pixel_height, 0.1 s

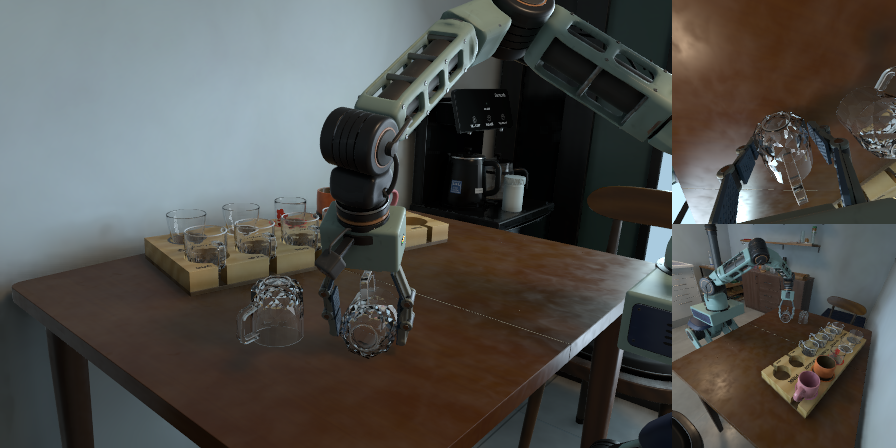R 52 335 718, 9 94 33, -97 0 26, 81. Camera 373, 1 26 97, 100 -2 0

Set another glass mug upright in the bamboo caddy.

R369322038474501507500
